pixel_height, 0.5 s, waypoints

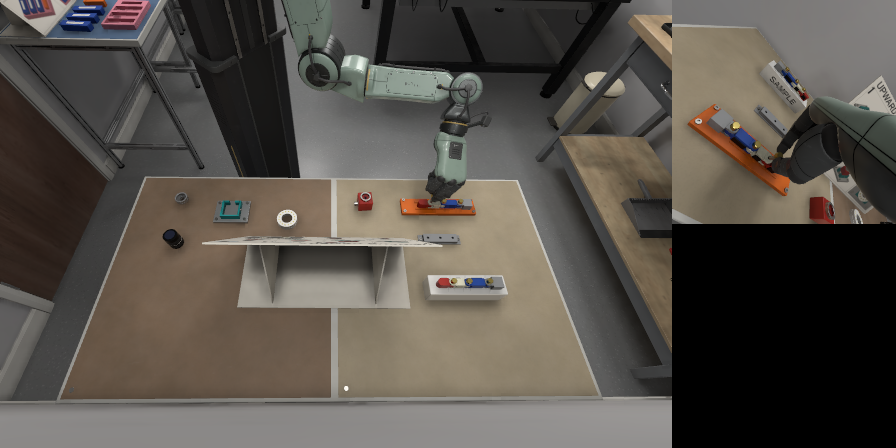R 286 673 492, -21 98 -8, 2 -7 -100, 1, tips 19 40 149, 22 67 150, 8 54 76, -14 51 68. Base. Camera 741, 2 86 50, 100 -2 0

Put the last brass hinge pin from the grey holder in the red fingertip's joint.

R434194068508500499499t501507498i501492498m500500500r500500501 B500500500
